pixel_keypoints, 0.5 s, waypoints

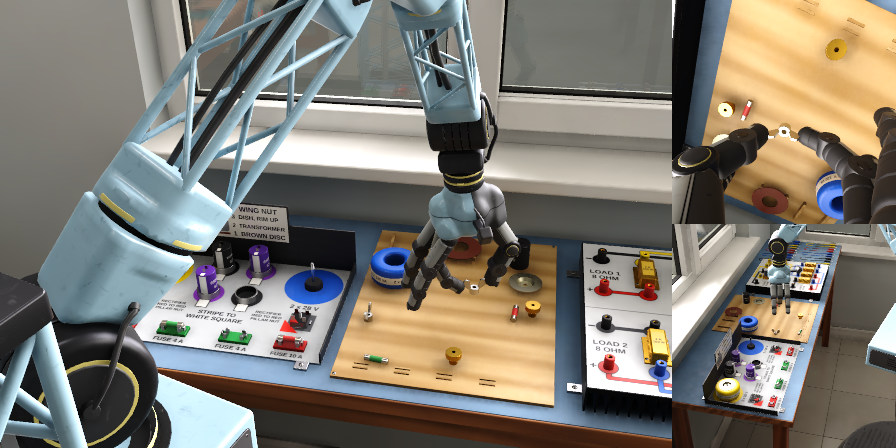R 221 87 1283, 17 84 52, -98 20 0, 32, tips 0 -29 175, 30 104 172, 0 26 178, -30 103 172. Base. Camera 841, -4 -85 -52

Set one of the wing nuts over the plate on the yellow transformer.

R539461530560549530538556528t500512496i500492504m500483494r500492503 B500500500
